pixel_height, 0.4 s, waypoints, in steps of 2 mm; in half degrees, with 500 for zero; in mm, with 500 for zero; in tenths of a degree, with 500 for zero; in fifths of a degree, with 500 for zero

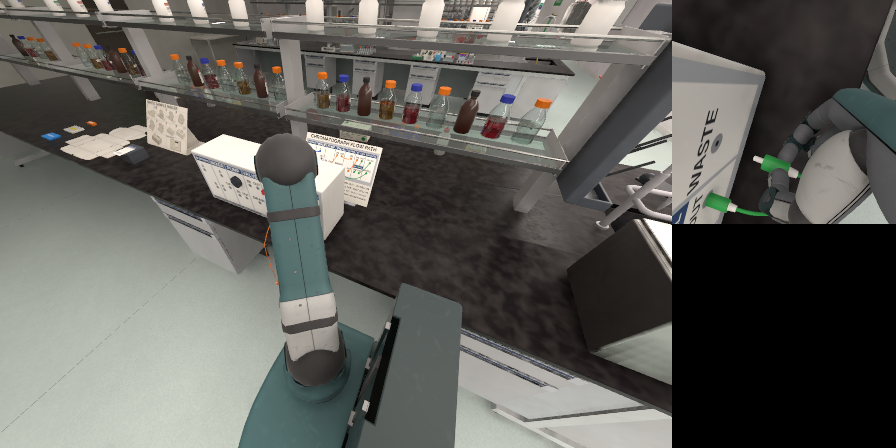R -146 692 635, -45 46 77, 44 86 -26, 2, tips 18 34 106, 19 56 108, 6 46 62. Base. Head -66 46. Camera 1595, 0 72 70, 100 0 0

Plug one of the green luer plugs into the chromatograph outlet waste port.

R300230452500500500498t501508497i501491495m500500500 B500500500 E501500
